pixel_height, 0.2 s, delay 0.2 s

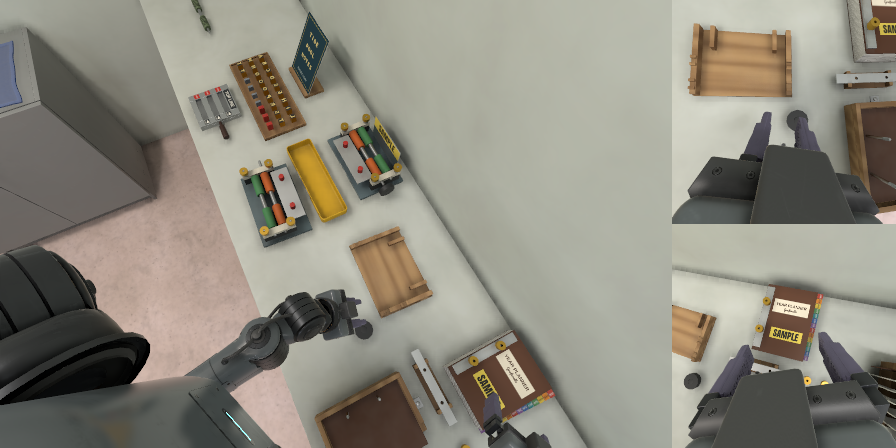R 338 700 -128, 38 82 43, 75 0 -66, 94. L 48 786 80, 53 84 12, 22 0 -98, 36. Base. Head 42 69. Camera 902, 0 93 36, 100 0 0

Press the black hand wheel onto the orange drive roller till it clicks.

R515421202500500500500 L363328075505500477500 B500500500
